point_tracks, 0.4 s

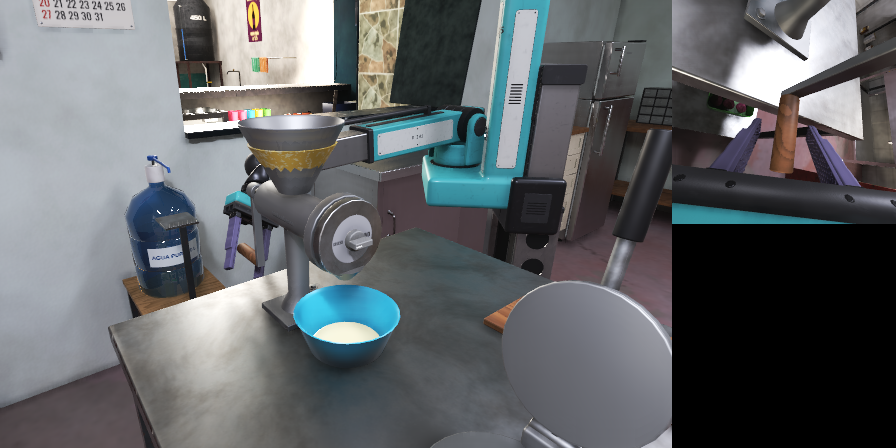R -204 100 949, -5 91 -41, -67 -33 -66, 69. Camera 445, -1 -93 -36
0: (250.6, 218.9, 0.998)
1: (259.3, 272.8, 0.979)
2: (226.8, 262.2, 0.920)

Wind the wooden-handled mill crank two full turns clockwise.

0: (255.4, 208.1, 1.006)
1: (263.9, 261.5, 0.987)
2: (232.0, 250.2, 0.928)
